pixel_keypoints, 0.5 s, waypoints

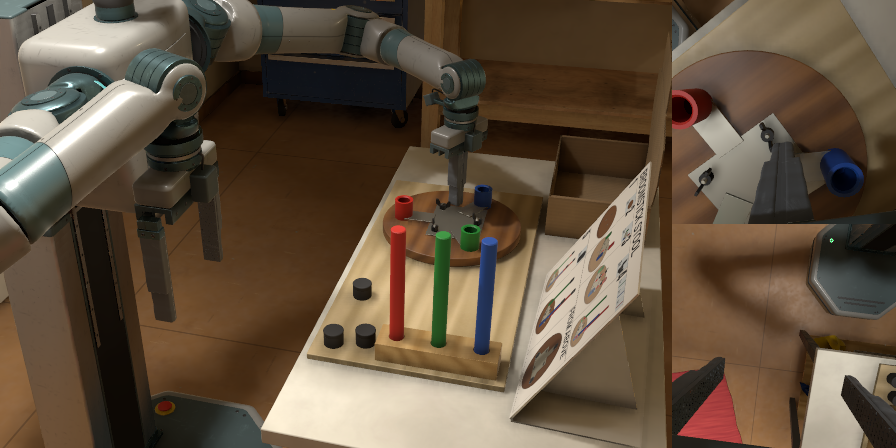R -183 70 1120, 2 87 50, 30 -48 82, 128. L 248 -54 1852, 2 87 49, 70 -36 62, 0. Base. Camera 944, -2 -87 -50

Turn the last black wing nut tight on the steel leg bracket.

R343456500327631500377537500 L620384494620461494614466494 B500500500
